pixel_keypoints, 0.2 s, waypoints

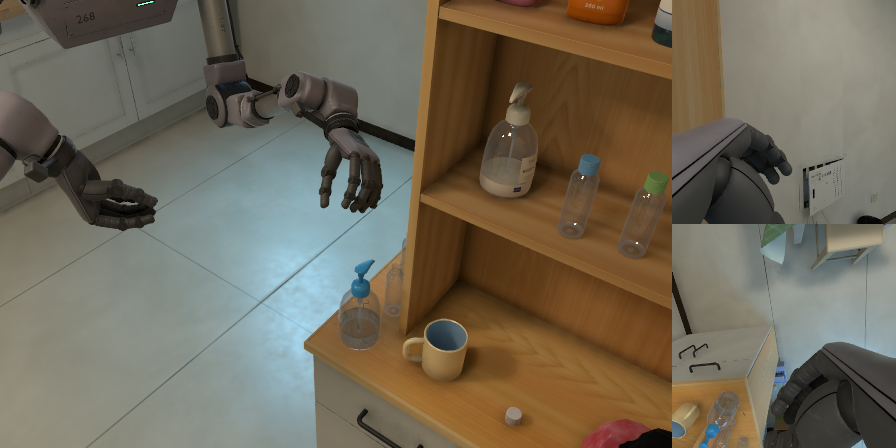R -295 -24 990, 94 14 30, -31 72 62, 15, tips 15 32 124, 22 61 126, 5 61 125, -12 62 122, -32 64 109. L 3 -39 1085, -25 96 -10, -62 -8 78, 52, tips 15 -14 124, 23 -80 125, 5 -81 125, -14 -80 122, -35 -81 110. Base. Camera 1837, 0 -78 -63

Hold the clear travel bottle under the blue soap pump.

R248460522327474500327495510t500500500i500500500m500500500r500500500l501499500 L517384527485479514514478513t500500500i500500500m500500500r500500500l500500500 B500500500
